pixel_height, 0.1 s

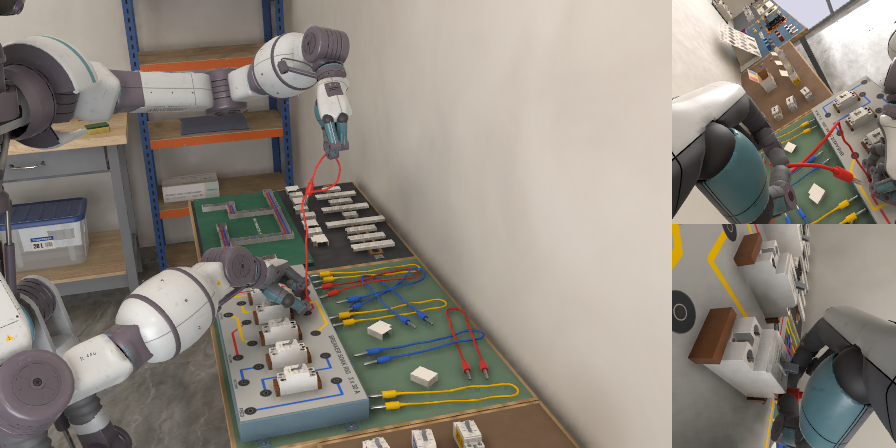R -84 775 1415, 74 67 3, 4 -8 100, 0, tips 23 44 132, 28 71 135, 8 55 79. L -23 464 1494, 0 100 -4, -25 4 97, 0, tips 25 -49 133, 28 -65 135, 8 -56 79. Base. Camera 843, -1 38 92, 100 4 0

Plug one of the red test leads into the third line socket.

R310309051500500501501t504521488i503479487m500500500 L332157378500500500500t503477485i505521485m500500500 B500500500
